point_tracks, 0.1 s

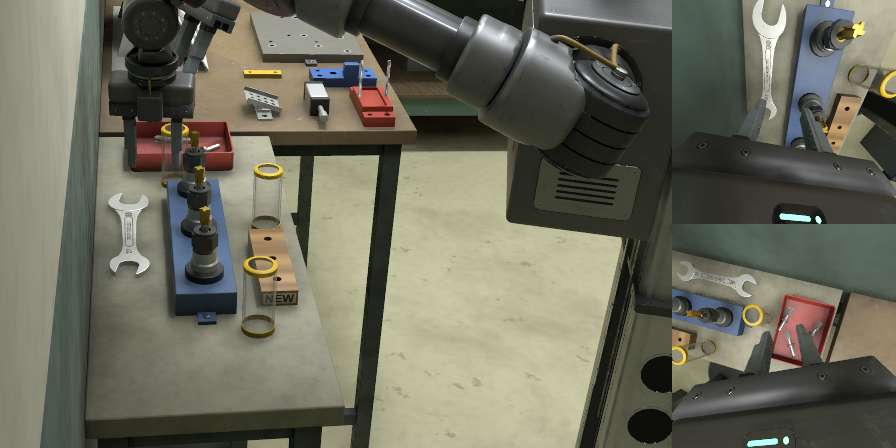R -243 -259 1706, -41 89 20, -59 -42 68, 34. L -252 -92 1480, -7 85 53, 100 3 8, 48. Base. Camera 786, 7 -87 -48
0: (212.0, -8.8, 1.682)
1: (191.6, 66.6, 1.687)
2: (174.9, 55.9, 1.724)
10: (151.2, 77.1, 1.416)
11: (178.1, 157.5, 1.482)
12: (128.3, 155.8, 1.477)
base: (0.000, 0.000, 0.000)

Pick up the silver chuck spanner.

0: (212.2, -9.0, 1.682)
1: (191.8, 66.5, 1.687)
2: (175.2, 55.7, 1.724)
10: (136.8, 105.9, 1.438)
11: (162.8, 181.9, 1.509)
12: (113.5, 182.5, 1.497)
